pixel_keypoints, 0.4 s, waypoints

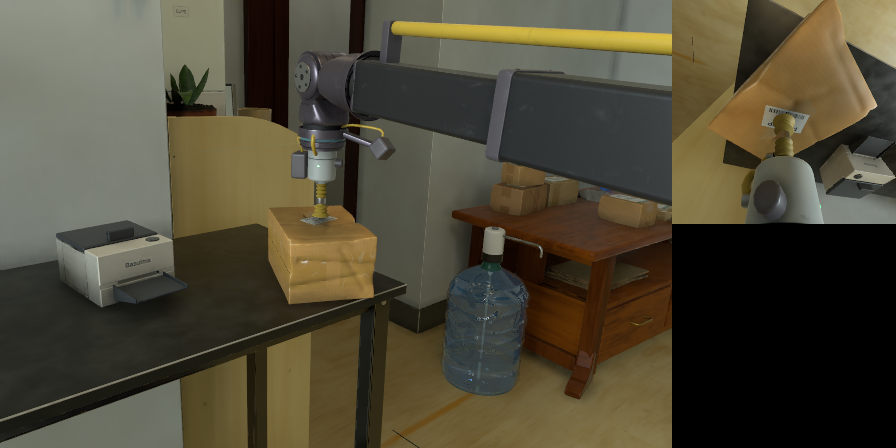R -22 -13 809, -3 96 28, -23 26 -94, 40. Camera 1087, 3 -96 -27

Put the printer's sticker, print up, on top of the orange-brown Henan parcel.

R522307397506418440494444443
